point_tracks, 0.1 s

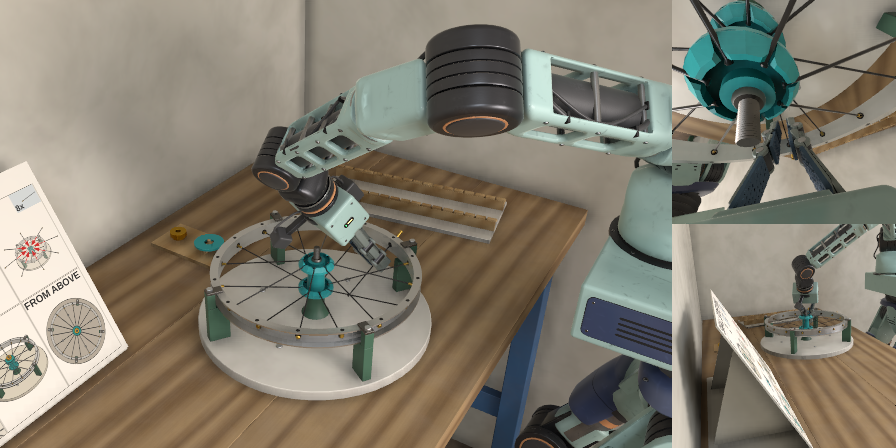R 61 52 1235, 47 49 73, -60 -43 67, 13. Base. Camera 752, 3 -86 -51
0: (338.0, 218.2, 1.147)
1: (379.9, 260.4, 1.224)
2: (366.7, 250.9, 1.246)
base: (0.000, 0.000, 0.000)

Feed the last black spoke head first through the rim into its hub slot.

0: (338.0, 217.9, 1.148)
1: (377.1, 258.3, 1.229)
2: (369.2, 252.5, 1.243)
